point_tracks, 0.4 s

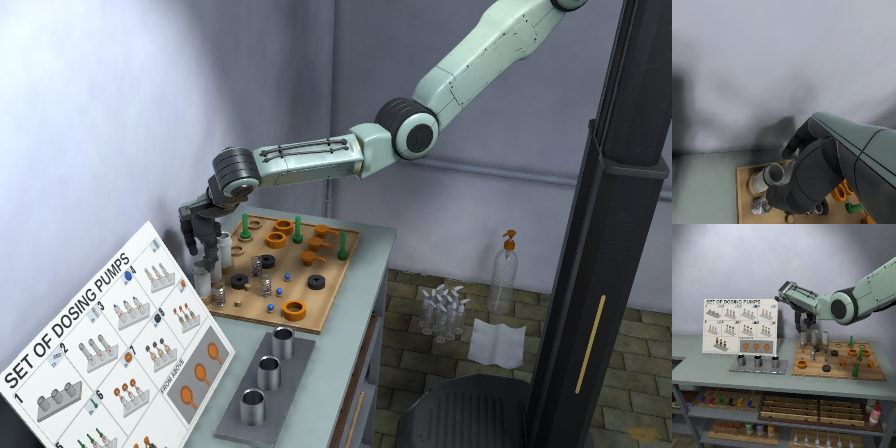R -270 63 1412, -4 87 50, -59 -42 69, 30, tips 20 22 148, 20 90 150, 8 52 90, -14 48 80. Camera 883, 4 -87 -50
0: (196.4, 201.5, 1.352)
1: (206.0, 260.1, 1.395)
2: (194.5, 248.8, 1.429)
3: (0.020, 0.022, 0.148)
4: (0.020, 0.090, 0.150)
5: (0.008, 0.052, 0.090)
6: (-0.014, 0.048, 0.080)

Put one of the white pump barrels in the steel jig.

0: (197.3, 208.7, 1.358)
1: (205.8, 265.7, 1.404)
2: (196.3, 256.4, 1.432)
3: (0.019, 0.027, 0.149)
4: (0.020, 0.082, 0.150)
5: (0.008, 0.053, 0.089)
6: (-0.014, 0.049, 0.080)
